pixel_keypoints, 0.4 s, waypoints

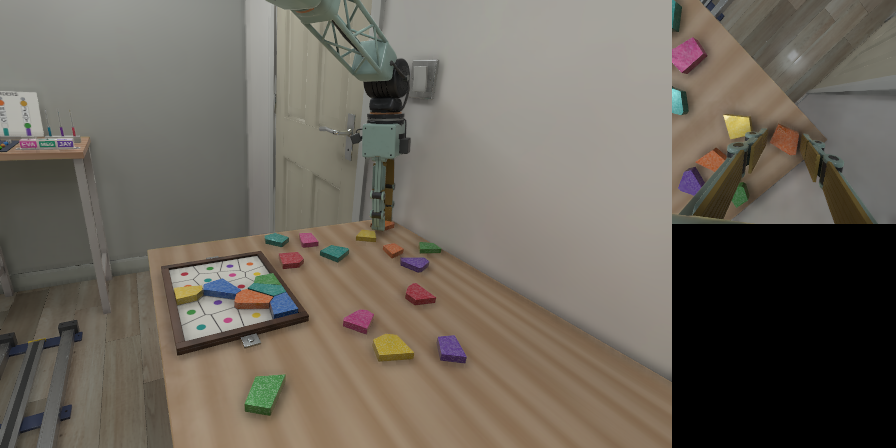R 123 -19 957, 1 94 34, 38 -32 87, 65. Camera 356, 7 -93 -37

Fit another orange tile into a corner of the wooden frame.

R547421500542494508548482493
